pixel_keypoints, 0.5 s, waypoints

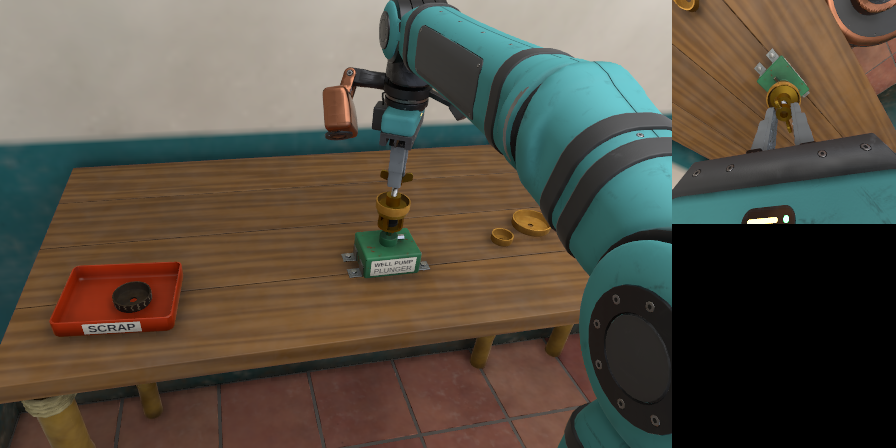R 97 -78 812, -5 82 57, -30 53 -79, 21. Camera 1416, 5 -82 -57

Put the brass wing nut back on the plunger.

R568329508561427505557442510
